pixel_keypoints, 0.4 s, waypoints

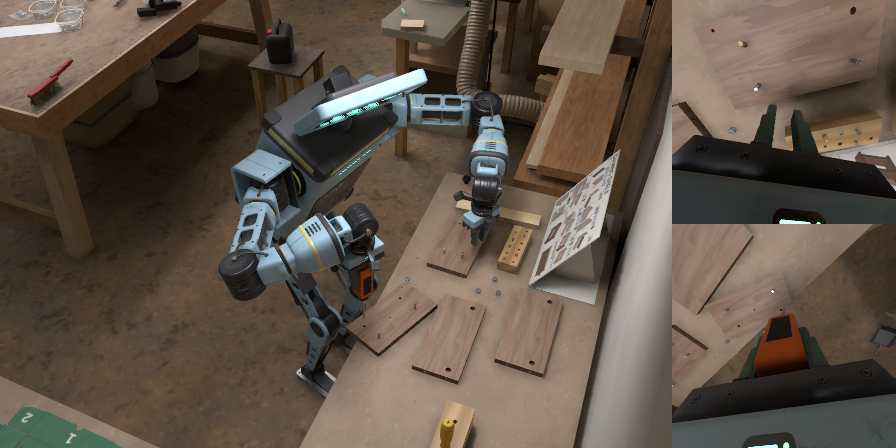R 70 148 1746, 5 74 68, -82 42 -39, 42. L 440 48 2050, 5 73 68, 81 -42 40, 22. Base. Camera 2312, -5 -73 -68

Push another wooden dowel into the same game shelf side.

R524533500533575499517588501 L685486488685525489675534489 B500500500
